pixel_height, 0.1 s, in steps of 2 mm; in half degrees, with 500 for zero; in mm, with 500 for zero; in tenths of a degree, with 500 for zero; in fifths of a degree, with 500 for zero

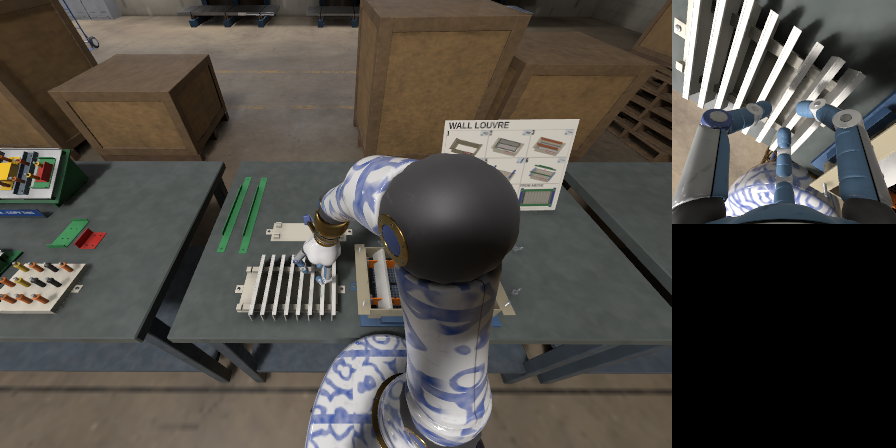R -57 603 361, -23 97 0, 97 23 -1, 32, tips 0 -25 146, 21 12 146, -20 12 146. Base. Head 0 49. Camera 1547, 0 75 66, 100 0 0

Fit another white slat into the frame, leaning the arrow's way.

R289272469500501480499t500501500i499500500m500500500 B500500500
